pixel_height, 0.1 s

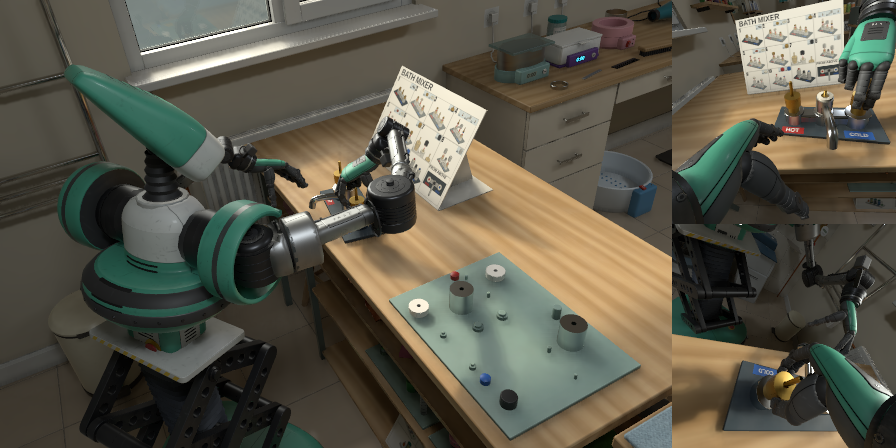R -24 841 1269, 1 100 -1, -100 1 6, 33, tips 15 24 124, 24 71 125, 7 72 125, -10 40 60, -21 39 55. L -217 854 1362, 36 89 -29, -70 5 -72, 96, tips 15 12 123, 21 -106 124, 4 -106 125, -13 -107 122, -28 -104 102. Base. Camera 927, -6 58 81, 100 10 0

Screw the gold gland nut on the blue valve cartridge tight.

R356201088501559500485t502519495i499491498m500490497r500501497l500501498 L288192073 B500500500
